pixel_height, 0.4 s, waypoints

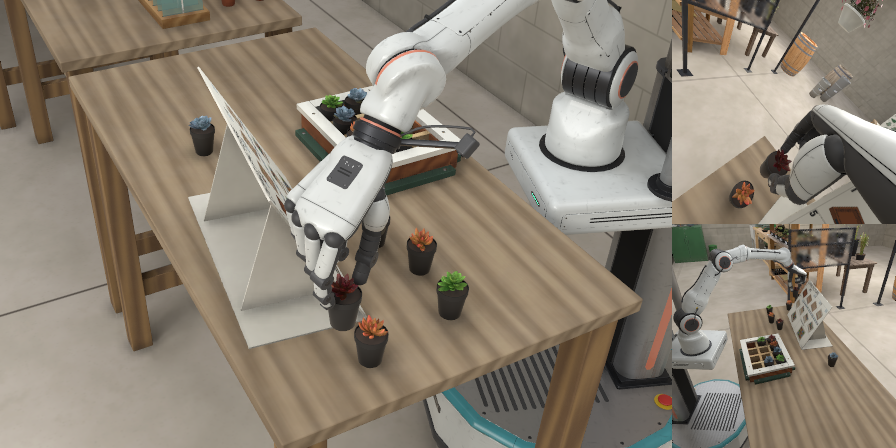R 21 742 855, -1 100 -1, -66 -2 -75, 26, tips 22 33 176, 21 98 178, 9 63 94, -14 59 84, -31 58 76. Base. Camera 914, 1 60 80, 100 -1 0

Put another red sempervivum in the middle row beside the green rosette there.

R380232204501484500484t500505499i501495499m500499500r500500500l501500500 B500500500
